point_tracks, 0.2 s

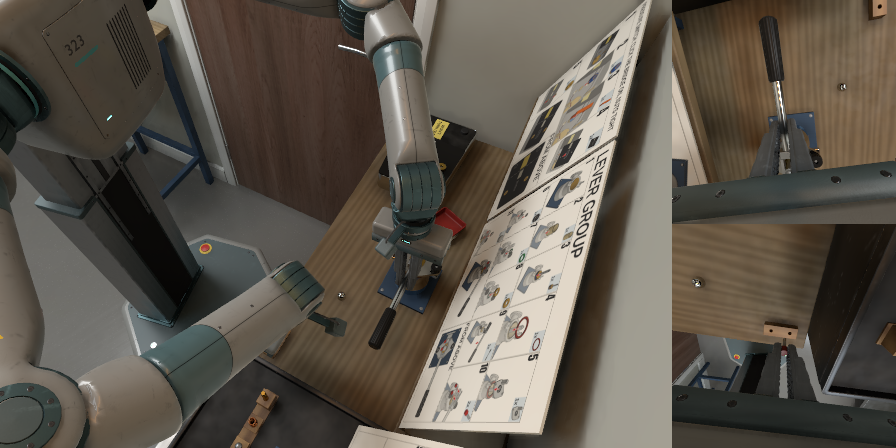R -120 207 836, -23 43 87, -48 73 -49, 10. L 138 110 862, 6 64 76, -88 -33 35, 13. Base. Camera 903, 0 -56 -83
0: (280.0, 315.8, 0.732)
1: (276.4, 324.8, 0.844)
2: (268.0, 337.9, 0.829)
10: (409.5, 241.7, 0.770)
11: (397.5, 275.8, 0.867)
12: (412.9, 282.1, 0.856)
base: (0.000, 0.000, 0.000)

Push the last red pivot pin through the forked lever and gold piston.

0: (284.0, 291.0, 0.742)
1: (289.1, 311.6, 0.848)
2: (283.5, 320.4, 0.838)
10: (409.5, 241.3, 0.770)
11: (400.3, 276.9, 0.864)
12: (409.8, 280.8, 0.857)
